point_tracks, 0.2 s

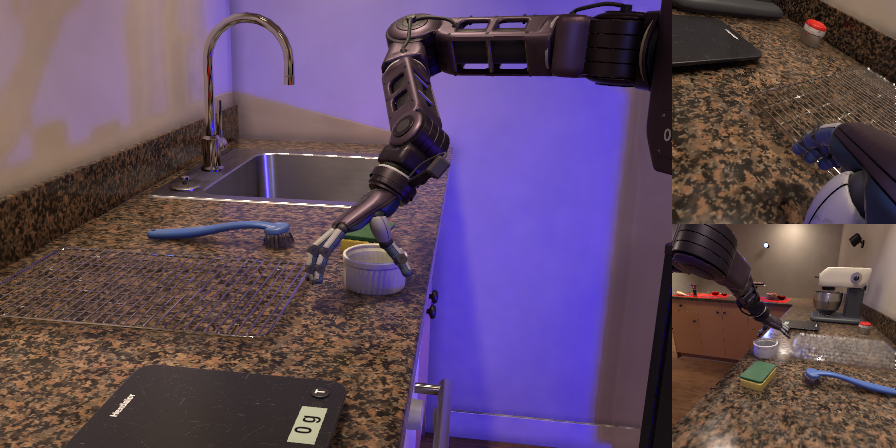R 35 69 952, 8 100 -5, -97 6 -25, 81, tips 12 -20 97, 17 99 97, 3 101 97, -11 103 94, -24 98 78. Camera 376, 1 -96 -28
0: (354.8, 183.9, 0.958)
1: (399.4, 273.8, 0.965)
2: (324.1, 280.2, 0.940)
3: (0.012, -0.020, 0.097)
4: (0.017, 0.099, 0.097)
5: (0.003, 0.101, 0.097)
6: (-0.011, 0.103, 0.094)
7: (-0.024, 0.098, 0.078)

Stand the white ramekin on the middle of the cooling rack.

0: (354.9, 182.6, 0.958)
1: (399.4, 272.6, 0.965)
2: (324.1, 278.9, 0.940)
3: (0.012, -0.023, 0.096)
4: (0.017, 0.102, 0.097)
5: (0.003, 0.103, 0.097)
7: (-0.024, 0.099, 0.076)
